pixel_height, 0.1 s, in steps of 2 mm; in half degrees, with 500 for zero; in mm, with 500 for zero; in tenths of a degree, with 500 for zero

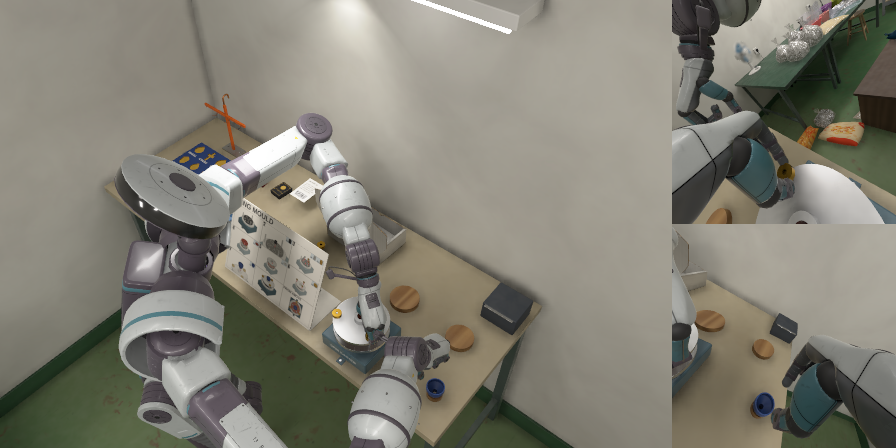R 191 1457 838, 0 100 0, 78 0 63, 22, tips 21 29 153, 22 88 155, 9 54 93. L 39 1498 976, 0 100 0, -33 0 94, 11, tips 21 -37 153, 24 -80 156, 9 -56 85. Base. Camera 2440, -3 72 69, 100 4 0

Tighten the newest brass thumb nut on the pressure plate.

R428367491t500500500i500499500m500500500 L370333470500500500489t496485497i505514496m500500500
